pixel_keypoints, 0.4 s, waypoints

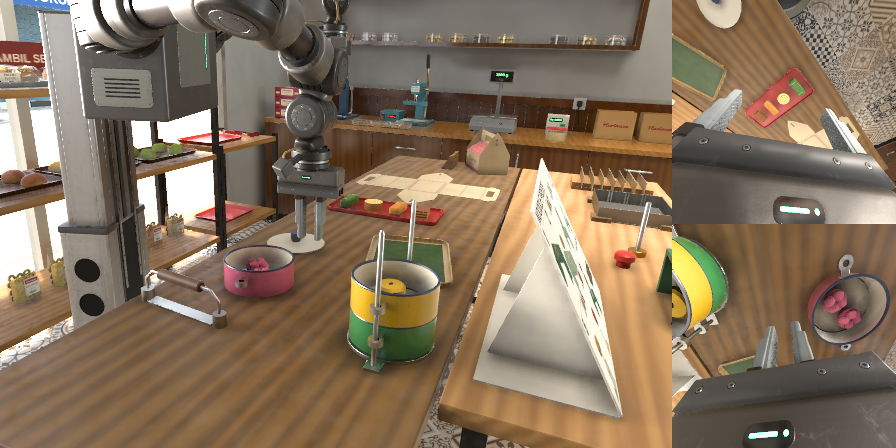R -47 14 898, -3 95 31, -96 -12 26, 21. L -8 -384 1354, -3 95 31, -21 -31 93, 110. Camera 436, 3 -95 -31

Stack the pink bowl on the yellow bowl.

R455446573465536572445533569 L497221500
